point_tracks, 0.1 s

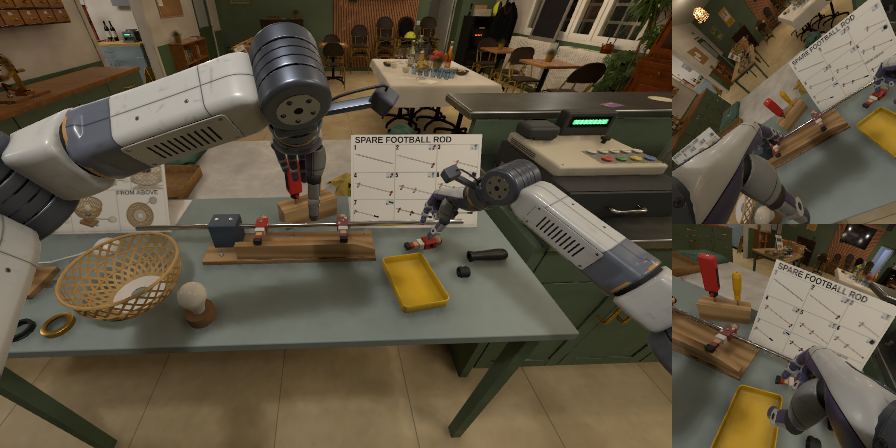R 225 4 692, -34 75 57, -4 -62 79, 28, tips 15 17 124, 15 77 125, 7 44 74, -10 41 66, -22 39 60. L -41 -53 479, 0 79 62, 12 61 -78, 96, tips 15 12 123, 21 -106 124, 4 -106 125, -13 -107 122, -28 -104 102. Base. Head 2 38. Camera 596, 0 -79 -62
0: (455.5, 184.2, 0.624)
1: (429.9, 231.0, 0.673)
2: (424.1, 218.8, 0.711)
3: (0.015, 0.017, 0.124)
4: (0.015, 0.077, 0.125)
5: (0.007, 0.044, 0.074)
6: (-0.010, 0.041, 0.066)
7: (-0.022, 0.039, 0.060)
10: (306.0, 120.3, 0.405)
11: (312.6, 211.7, 0.434)
12: (309.2, 175.2, 0.525)
13: (0.015, 0.012, 0.123)
14: (0.021, -0.106, 0.124)
15: (0.004, -0.106, 0.125)
16: (-0.013, -0.107, 0.122)
17: (-0.028, -0.104, 0.102)
base: (0.000, 0.000, 0.000)
head: (0.035, 0.665)

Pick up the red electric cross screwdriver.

0: (440.5, 181.9, 0.632)
1: (416.9, 228.7, 0.680)
2: (411.0, 216.8, 0.717)
7: (-0.021, 0.039, 0.060)
10: (289.7, 120.9, 0.403)
11: (299.0, 212.5, 0.433)
12: (295.4, 175.9, 0.523)
base: (0.000, 0.001, -0.031)
